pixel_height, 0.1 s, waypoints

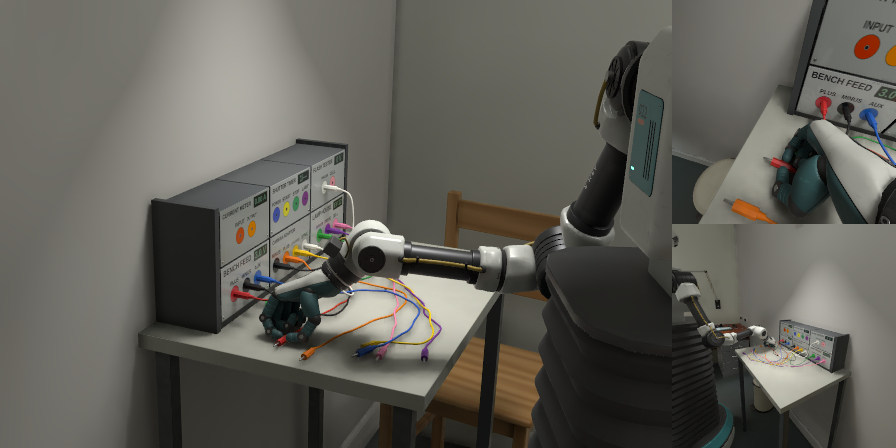R -74 621 1300, -22 89 -39, -89 -2 46, 1, tips 18 34 106, 19 57 107, 6 44 72, -10 40 64, -21 39 58. Base. Camera 621, 1 30 95, 100 -2 0

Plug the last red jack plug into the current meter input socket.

R286344000500499499499t501505497i501494498m500500496r500500496l501501497 B500500500
